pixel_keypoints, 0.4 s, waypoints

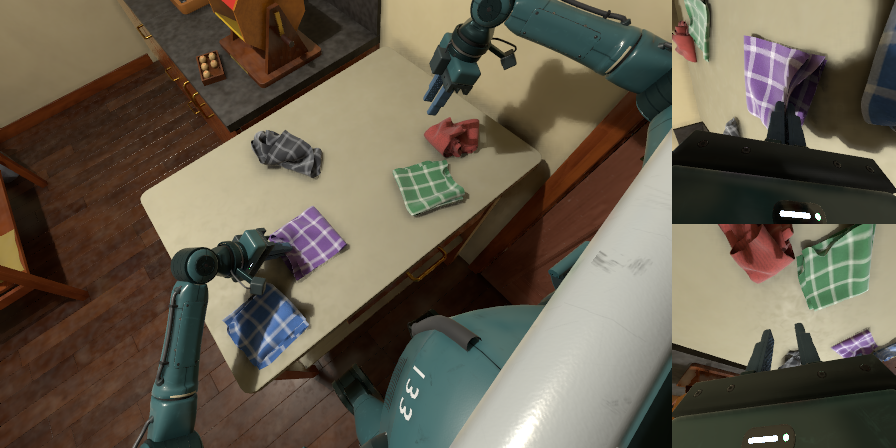R 208 -264 682, -22 44 87, 7 90 -44, 31. L -115 56 705, 61 -7 79, -54 69 48, 2. Base. Camera 1505, -9 -43 -90

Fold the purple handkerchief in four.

R625243500 L401554507445544503447537507 B500500500
